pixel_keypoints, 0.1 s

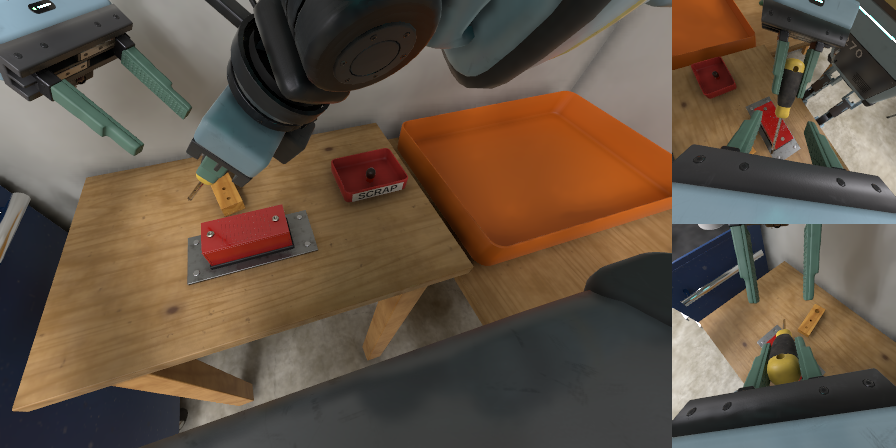R -124 -71 289, -63 21 75, 27 -84 47, 31. L -191 -108 287, 65 64 41, -39 74 -54, 60. Base. Camera 400, 0 -59 -81

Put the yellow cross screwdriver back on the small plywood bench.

R434302499380409525388389475 L204196513296388512352326511 B500500500
